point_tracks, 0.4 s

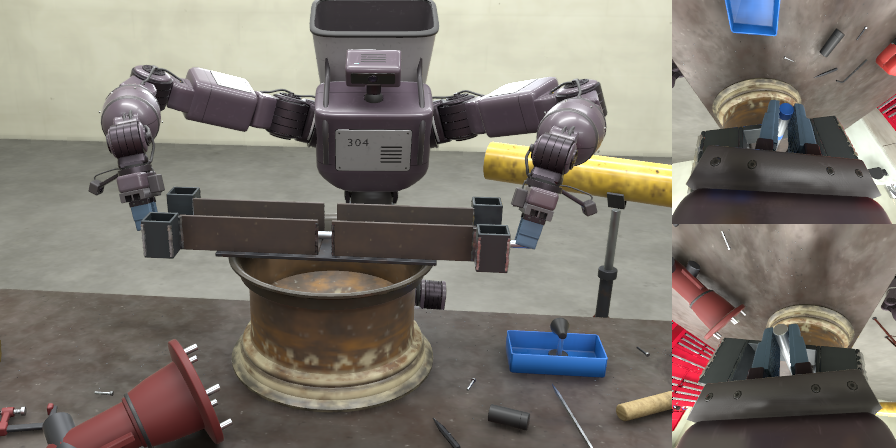R -387 -2 1603, 21 97 8, 12 -11 99, 15. L 369 31 1513, -28 95 13, -12 10 -99, 15. Camera 1658, 0 -93 -36
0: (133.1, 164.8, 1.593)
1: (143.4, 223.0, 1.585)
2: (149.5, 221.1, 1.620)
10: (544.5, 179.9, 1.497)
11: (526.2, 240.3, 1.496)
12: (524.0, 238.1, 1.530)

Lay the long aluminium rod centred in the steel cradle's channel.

0: (133.0, 164.7, 1.592)
1: (141.8, 223.4, 1.577)
2: (150.9, 220.7, 1.628)
10: (544.5, 179.8, 1.497)
11: (526.7, 240.8, 1.487)
12: (523.5, 237.5, 1.538)
